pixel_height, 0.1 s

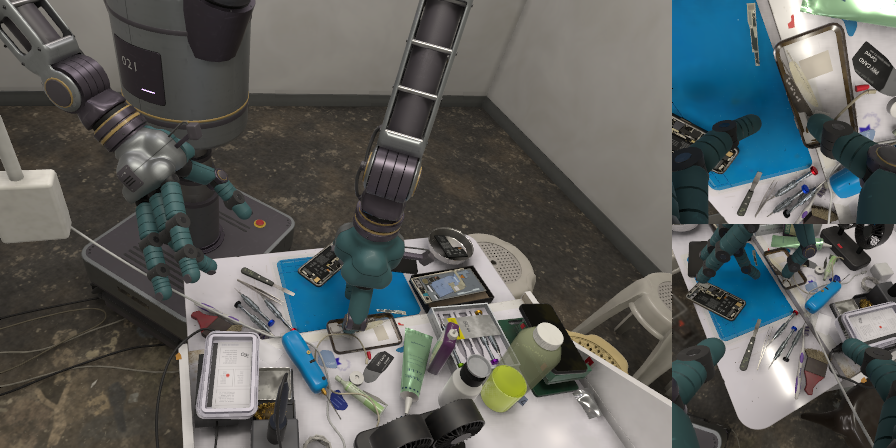R -114 629 618, 73 64 -24, -21 -13 -97, 149, tips 0 -90 232, 37 164 206, 0 87 234, -37 164 207. L 156 759 577, 0 100 0, -5 0 -100, 57, tips 0 44 232, 37 -161 209, 0 -41 235, -37 -164 207. Camera 789, 11 67 73, 99 -16 0

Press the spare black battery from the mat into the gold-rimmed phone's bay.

R223232160500500500501t500499500i500501500m500500500r500500501 L346305029501482499501t500501500i500496496m500499500r500500500
